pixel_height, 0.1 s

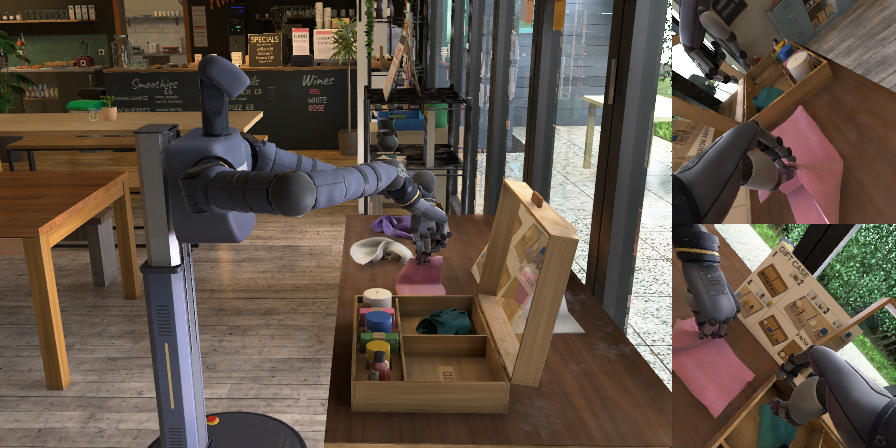R 219 548 1563, 1 100 0, 96 -1 29, 26, tips 15 26 124, 24 67 126, 6 68 125, -10 40 66, -21 39 60. L 229 652 1752, 0 100 -1, 0 1 100, 0, tips 13 -37 125, 25 -52 126, 4 -52 126, -10 -41 58, -21 -40 53. Base. Camera 743, 0 30 95, 100 2 0

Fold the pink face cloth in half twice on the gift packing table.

R427246195500500500499t500500500i499501500m500501500r500500499l499500500 L422260096505499500500t504475490i496511496m501510494r500499498l500499499 B500500500
